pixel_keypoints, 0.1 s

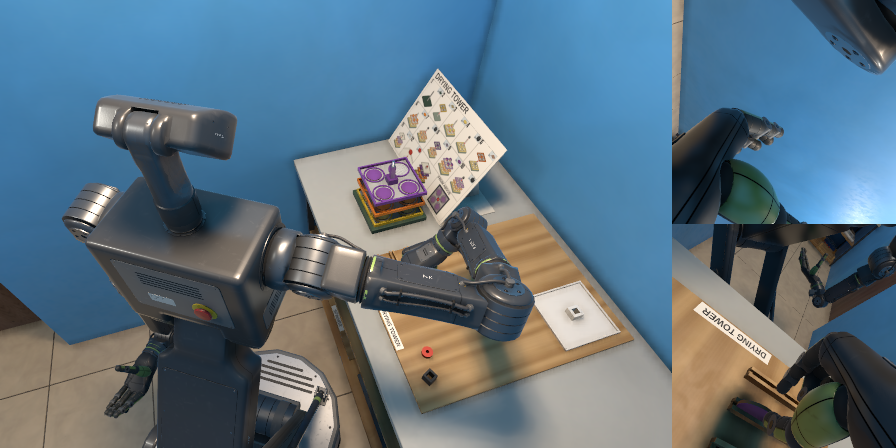R 201 149 1136, -1 57 82, -96 23 -18, 10, tips 15 29 125, 15 65 125, 6 43 74, -10 40 66, -21 39 59. L -565 432 1149, -34 -4 -94, 7 -100 2, 96, tips 15 12 123, 21 -106 124, 4 -106 125, -13 -107 122, -28 -104 102. Base. Camera 1854, -1 -64 -77

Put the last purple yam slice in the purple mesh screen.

R585550501581583500573587501t500499500i500500500m500500500r500500500l500500500 L316727500284713500281780500 B500500500
